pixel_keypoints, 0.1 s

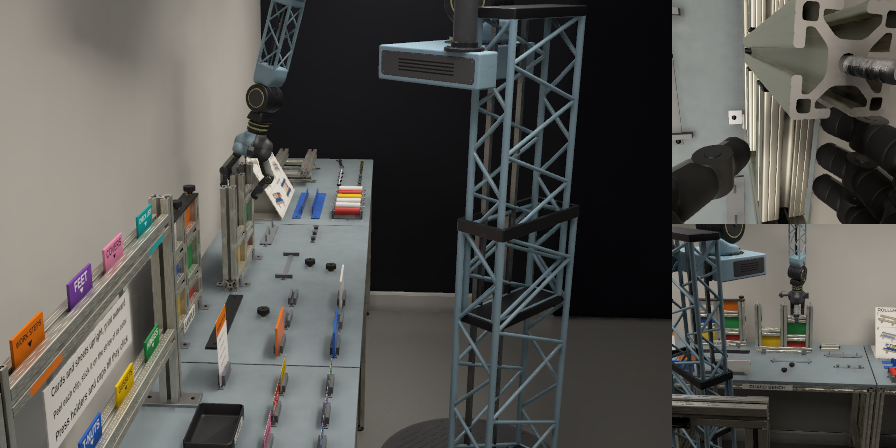R -275 -104 2497, -25 93 28, -97 -26 -2, 52, tips 0 -39 176, 30 36 178, 0 36 178, -30 36 178. Base. Camera 1621, 1 -96 -28

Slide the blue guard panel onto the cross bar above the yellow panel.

R417379498421441498394430498t500500500i500500500m500500500r500500500 B500500500
